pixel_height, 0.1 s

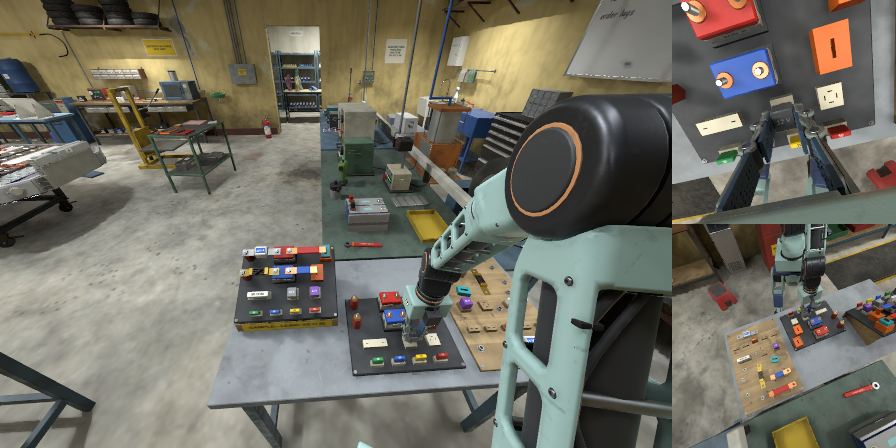R 221 631 332, 0 100 0, 100 0 6, 27. Base. Camera 691, 0 59 81, 100 0 0

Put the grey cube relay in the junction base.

R412333057500500500473
